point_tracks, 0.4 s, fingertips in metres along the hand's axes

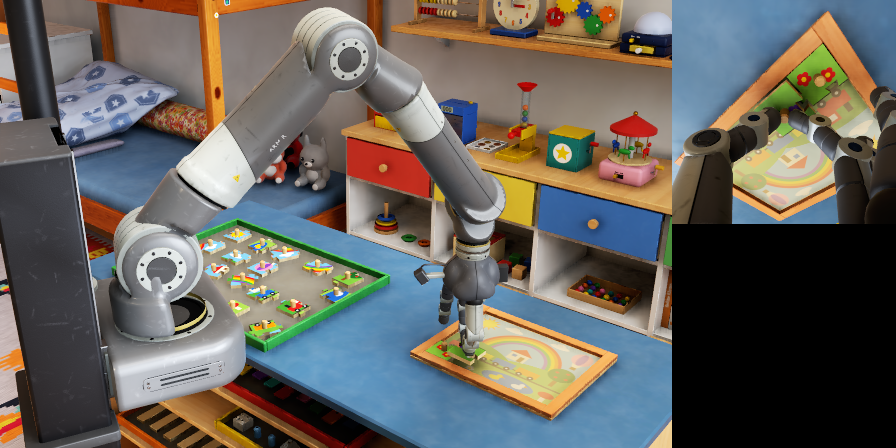R 243 214 1501, 2 92 39, -3 -39 92, 6, tips 0 -15 175, 30 95 177, 0 14 178, -30 95 177. Base. Camera 845, -2 -92 -39
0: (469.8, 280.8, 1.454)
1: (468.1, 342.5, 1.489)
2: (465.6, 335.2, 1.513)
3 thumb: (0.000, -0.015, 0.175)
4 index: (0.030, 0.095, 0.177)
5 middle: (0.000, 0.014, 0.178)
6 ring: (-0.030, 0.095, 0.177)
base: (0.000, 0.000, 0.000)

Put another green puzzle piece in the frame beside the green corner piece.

0: (468.8, 284.0, 1.461)
1: (467.9, 345.2, 1.496)
2: (466.0, 339.7, 1.514)
3 thumb: (0.000, -0.006, 0.172)
4 index: (0.030, 0.096, 0.176)
5 middle: (0.000, -0.004, 0.169)
6 ring: (-0.030, 0.096, 0.176)
